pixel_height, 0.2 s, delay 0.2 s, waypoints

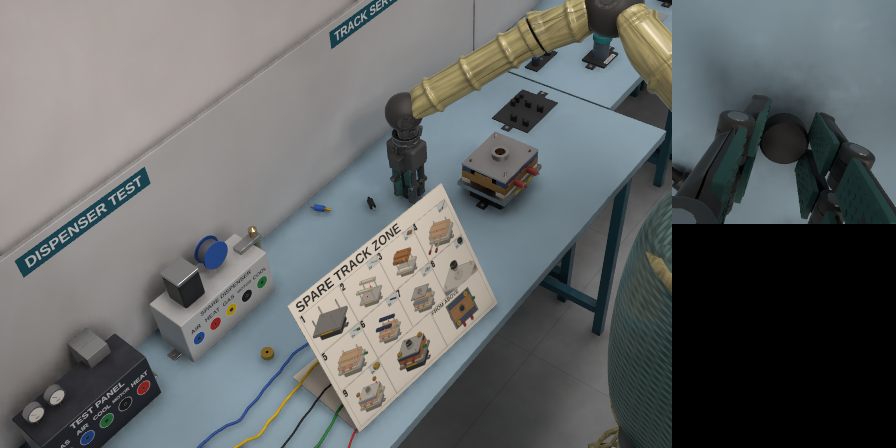R 27 1406 1510, 0 100 0, 76 -1 -65, 31. Base. Camera 1440, -8 70 71, 99 11 0

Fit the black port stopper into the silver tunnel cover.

R416167096501500500469 B500500500
